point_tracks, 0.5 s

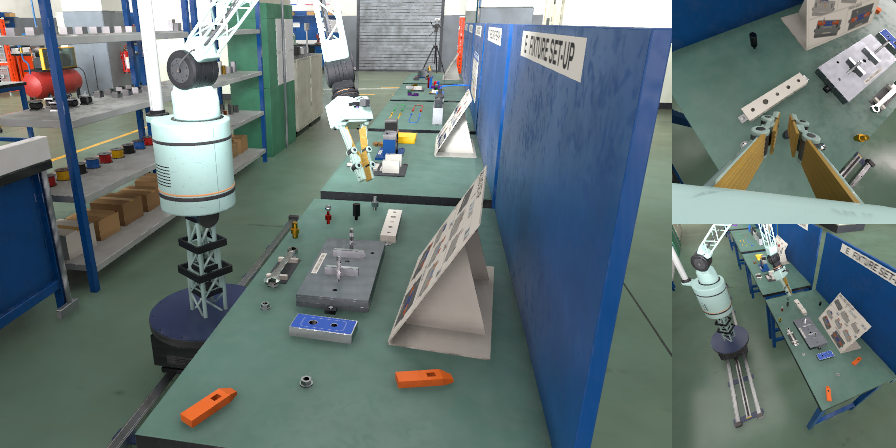R 89 -156 1679, 23 96 -14, -83 12 -55, 18. Base. Camera 586, 0 -94 -35
0: (354.5, 136.0, 1.695)
1: (368.6, 172.0, 1.689)
2: (358.7, 172.9, 1.668)
base: (0.000, 0.000, 0.000)

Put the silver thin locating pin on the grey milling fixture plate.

0: (358.2, 138.7, 1.803)
1: (374.4, 170.7, 1.784)
2: (364.4, 172.1, 1.766)
